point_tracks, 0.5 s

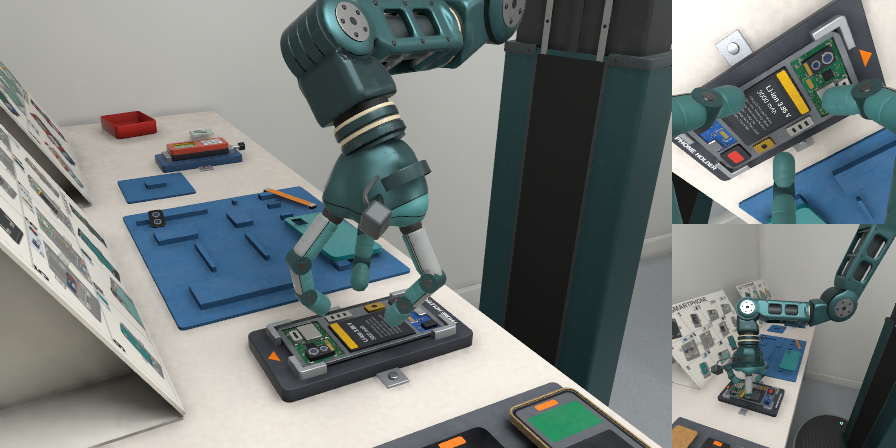R 21 75 607, -13 92 37, -82 -31 48, 61, tips 0 -39 145, 33 19 145, -34 19 145. Base. Camera 369, 0 -92 -40
0: (375.7, 182.8, 0.563)
1: (393.3, 316.4, 0.588)
2: (322.7, 285.7, 0.627)
3: (0.000, -0.039, 0.145)
4: (0.033, 0.019, 0.145)
5: (-0.034, 0.019, 0.145)
base: (0.000, 0.000, 0.000)

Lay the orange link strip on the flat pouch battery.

0: (356.6, 163.2, 0.618)
1: (360.1, 282.5, 0.646)
2: (324.6, 262.4, 0.680)
3: (0.000, -0.027, 0.136)
4: (0.019, 0.011, 0.137)
5: (-0.020, 0.012, 0.137)
